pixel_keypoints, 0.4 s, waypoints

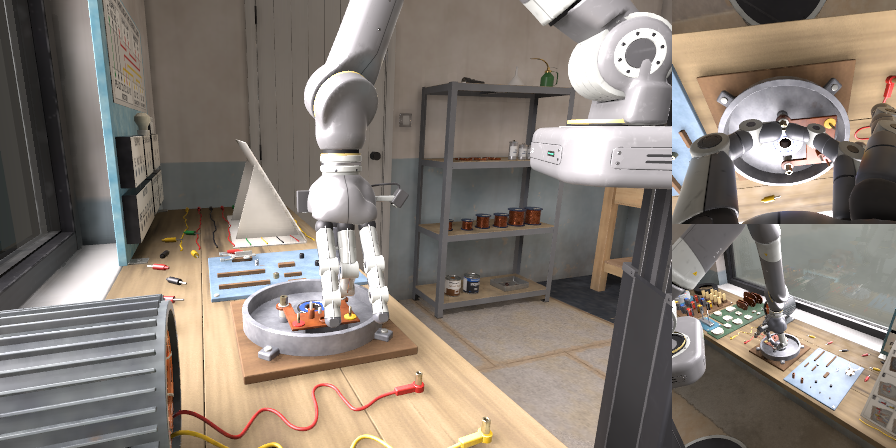R 9 99 628, 1 99 17, 16 16 -97, 3, tips 0 -15 158, 30 115 165, 0 12 160, -30 111 167. Base. Camera 286, 0 -98 -22

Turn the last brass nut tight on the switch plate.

R507479496508593493500597508t500502499i500496503m500497498r500500501 B500500500
